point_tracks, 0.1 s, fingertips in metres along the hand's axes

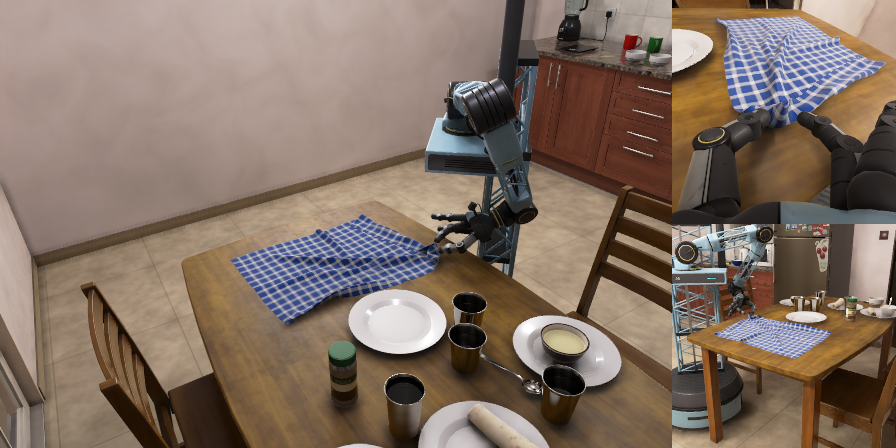R 361 65 1703, -88 43 19, -6 -52 85, 36, tips 0 -31 176, 30 125 157, 0 29 178, -30 124 157. Camera 968, -5 -87 -50
0: (475.2, 227.2, 1.679)
1: (443.9, 246.9, 1.679)
2: (439.9, 237.8, 1.727)
3 thumb: (0.000, -0.031, 0.176)
4 index: (0.030, 0.125, 0.157)
5 middle: (0.000, 0.029, 0.178)
6 ring: (-0.030, 0.124, 0.157)

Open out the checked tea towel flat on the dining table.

0: (478.8, 219.1, 1.669)
1: (448.1, 239.7, 1.665)
2: (443.5, 231.0, 1.714)
3 thumb: (0.000, -0.032, 0.175)
5 middle: (0.000, 0.028, 0.178)
